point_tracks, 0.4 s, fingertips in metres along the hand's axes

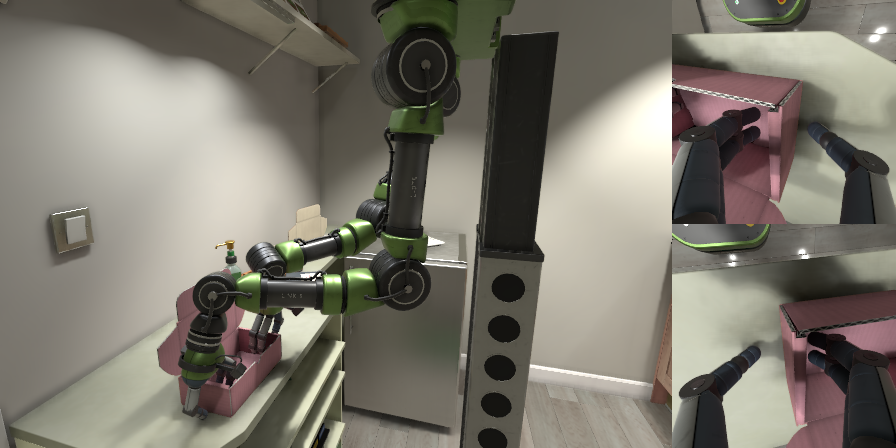R -177 304 955, -18 98 12, -31 6 -95, 51, tips 0 -35 145, 12 34 146, -12 34 146. L -247 348 760, -1 83 55, -36 51 -78, 52, tips 0 35 145, 12 -34 147, -12 -34 146. Base. Camera 540, 0 -97 -23
0: (272.4, 297.8, 0.941)
1: (271.6, 338.0, 0.989)
2: (258.0, 348.3, 0.922)
3 thumb: (0.000, -0.035, 0.145)
4 index: (0.012, 0.034, 0.146)
5 middle: (-0.012, 0.034, 0.146)
10: (201.5, 358.0, 0.693)
11: (201.1, 411.9, 0.732)
12: (222.9, 380.8, 0.788)
13 thumb: (0.000, 0.035, 0.145)
14 index: (0.012, -0.034, 0.147)
15 middle: (-0.012, -0.034, 0.146)
base: (0.000, 0.000, 0.000)

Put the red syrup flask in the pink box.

0: (273.2, 279.0, 0.942)
1: (269.1, 321.3, 0.984)
2: (256.6, 328.9, 0.915)
5 middle: (-0.012, 0.034, 0.147)
10: (198.7, 327.6, 0.681)
11: (197.0, 384.5, 0.718)
12: (220.0, 355.4, 0.775)
